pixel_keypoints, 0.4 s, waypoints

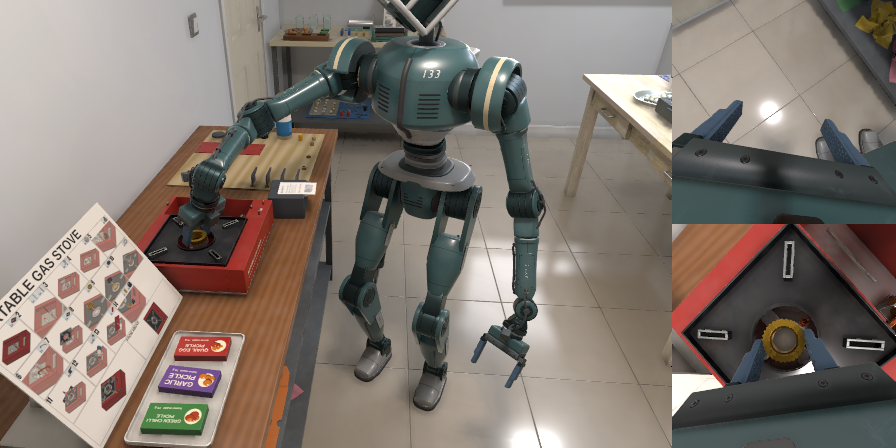R -358 28 1310, -32 65 68, 57 -44 69, 54. L 450 426 1479, -41 90 16, -61 -40 69, 110. Base. Camera 1618, -1 -85 -53

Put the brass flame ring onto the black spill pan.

R368465497351521500369503495 L672664500 B500500500
